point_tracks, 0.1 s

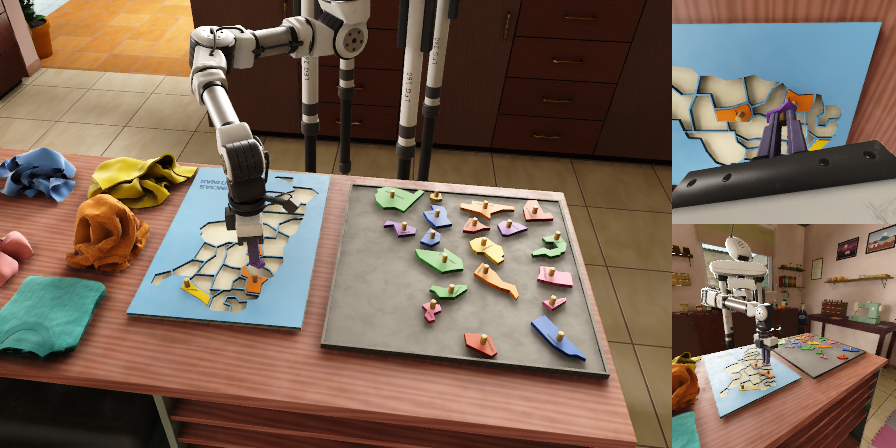R -163 59 1142, 0 76 65, 12 64 -76, 9. Base. Camera 1631, 1 -77 -64
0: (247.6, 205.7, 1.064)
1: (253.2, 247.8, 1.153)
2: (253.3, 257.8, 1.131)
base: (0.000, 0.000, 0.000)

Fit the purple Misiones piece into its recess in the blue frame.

0: (214.5, 205.9, 1.063)
1: (224.3, 249.7, 1.148)
2: (220.6, 256.5, 1.133)
